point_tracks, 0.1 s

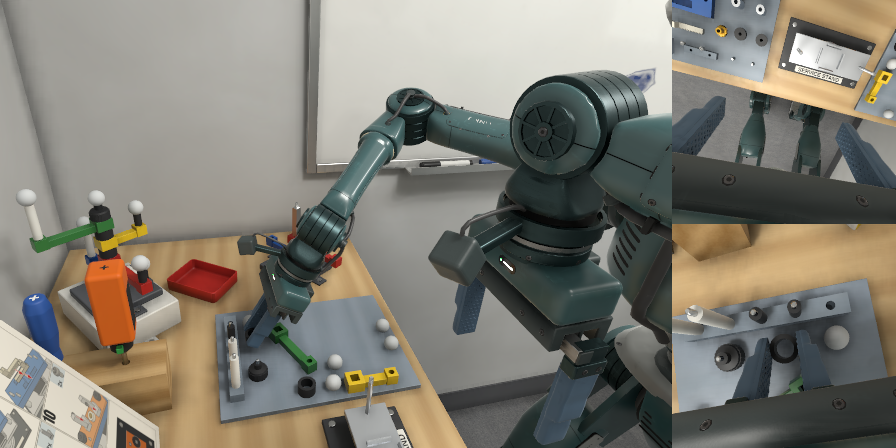R -133 176 750, -53 80 26, -29 -47 84, 25. L 141 120 389, -5 88 47, -29 -47 84, 110. Base. Camera 555, 5 -88 -47
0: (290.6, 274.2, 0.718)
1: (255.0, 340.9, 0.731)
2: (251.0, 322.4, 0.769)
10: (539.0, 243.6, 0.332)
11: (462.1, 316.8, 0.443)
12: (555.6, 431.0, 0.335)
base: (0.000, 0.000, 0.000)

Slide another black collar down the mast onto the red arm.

0: (295.1, 252.4, 0.723)
1: (257.7, 312.8, 0.749)
2: (256.6, 304.9, 0.766)
10: (539.1, 243.4, 0.332)
11: (462.2, 316.6, 0.443)
12: (555.7, 430.8, 0.335)
